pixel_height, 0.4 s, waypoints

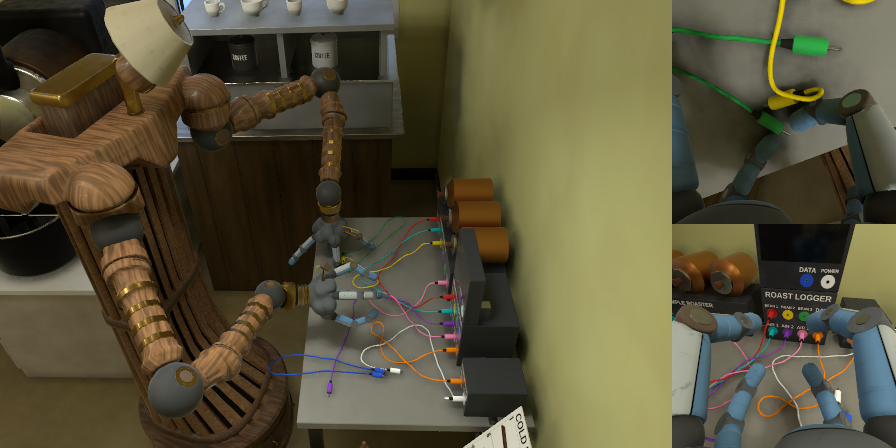R 49 1129 1044, 98 17 13, -3 69 -72, 76, tips 0 -48 179, 48 0 179, 0 48 179, -48 0 179. L -70 1324 1408, 0 100 0, 23 0 -97, 23, tips 0 21 163, 145 0 159, 0 -21 163, -146 0 157. Base. Camera 1328, -3 64 77, 100 5 0

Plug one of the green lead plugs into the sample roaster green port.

R371294199500500500499i501499500m500500500r500500500 L332256004500500500489t500495500i502500499m500505500r500500500 B500500500
